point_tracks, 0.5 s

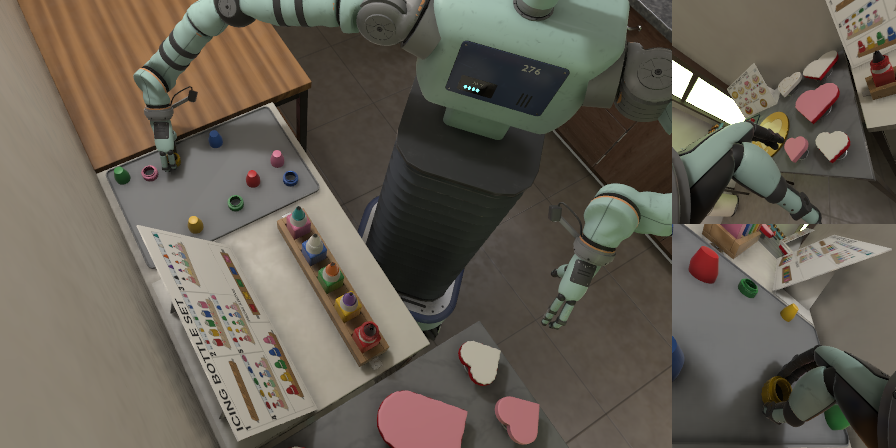R -407 -163 1297, -7 44 89, 4 90 -44, 30, tips 13 18 104, 18 61 105, 3 62 105. L 399 135 958, -6 44 90, 31 -85 43, 81, tips 13 10 103, 18 -89 104, 3 -90 105. Base. Camera 1137, 7 -44 -90
0: (161.0, 128.8, 1.189)
1: (173.2, 149.4, 1.308)
2: (171.3, 166.4, 1.286)
3: (0.013, 0.018, 0.104)
4: (0.018, 0.061, 0.105)
5: (0.003, 0.062, 0.105)
10: (583.1, 273.8, 0.850)
11: (554.4, 272.2, 0.980)
12: (547.4, 321.7, 0.936)
13: (0.013, 0.010, 0.103)
14: (0.018, -0.089, 0.104)
15: (0.003, -0.090, 0.105)
base: (0.000, 0.000, 0.000)

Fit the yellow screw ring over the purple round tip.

0: (166.1, 126.2, 1.149)
1: (177.3, 150.3, 1.264)
2: (177.3, 162.3, 1.249)
3: (0.016, 0.046, 0.094)
4: (0.017, 0.041, 0.099)
5: (0.003, 0.050, 0.102)
10: (583.1, 273.7, 0.850)
11: (554.4, 272.1, 0.980)
12: (547.5, 321.7, 0.936)
